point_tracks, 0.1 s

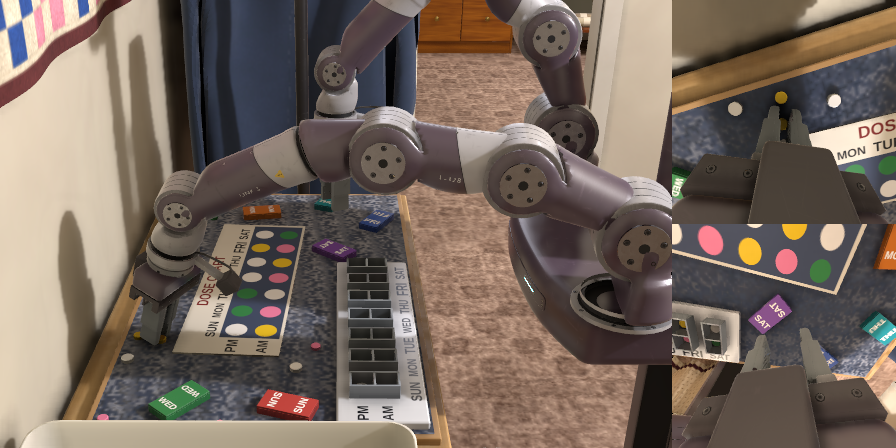R -2 -46 1453, -1 90 43, -36 -40 84, 41. L -257 150 1217, -27 80 53, 46 -38 81, 14. Base. Camera 1466, 0 -90 -43
0: (334.3, 129.4, 1.401)
1: (340.1, 203.1, 1.427)
2: (327.5, 189.7, 1.478)
10: (169.1, 262.9, 1.153)
11: (162.3, 322.6, 1.230)
12: (147.3, 334.0, 1.203)
base: (0.000, 0.000, 0.000)

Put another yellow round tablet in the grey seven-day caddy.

0: (334.2, 129.4, 1.401)
1: (340.0, 203.1, 1.427)
2: (327.4, 189.7, 1.478)
10: (169.4, 263.1, 1.153)
11: (161.9, 323.3, 1.229)
12: (148.0, 333.7, 1.204)
